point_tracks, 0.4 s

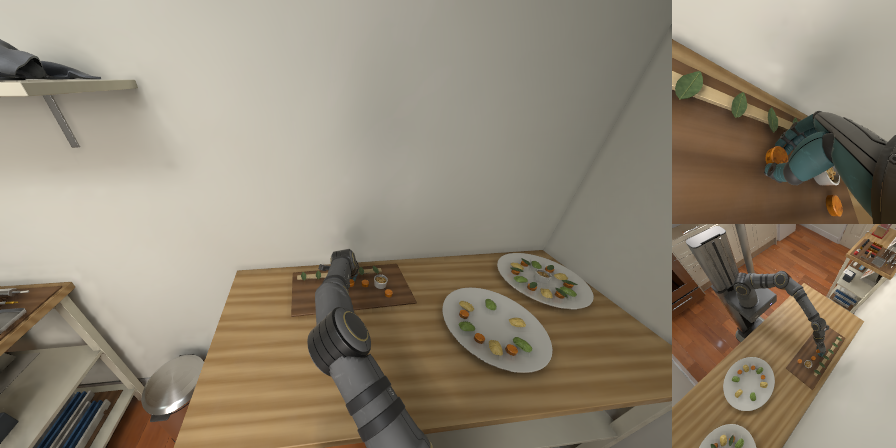R 53 215 902, 0 85 53, 41 -48 77, 23, tips 13 20 105, 17 56 105, 3 56 105. Base. Camera 689, 0 -85 -52
0: (350.4, 255.5, 0.838)
1: (347.1, 284.3, 0.885)
2: (351.3, 276.7, 0.918)
3: (0.013, 0.020, 0.105)
4: (0.017, 0.056, 0.105)
5: (0.003, 0.056, 0.105)
base: (0.000, 0.000, 0.000)

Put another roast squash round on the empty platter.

0: (375.9, 249.6, 0.805)
1: (371.7, 278.5, 0.858)
2: (374.0, 273.4, 0.880)
3: (0.013, 0.023, 0.105)
4: (0.018, 0.053, 0.105)
5: (0.003, 0.055, 0.105)
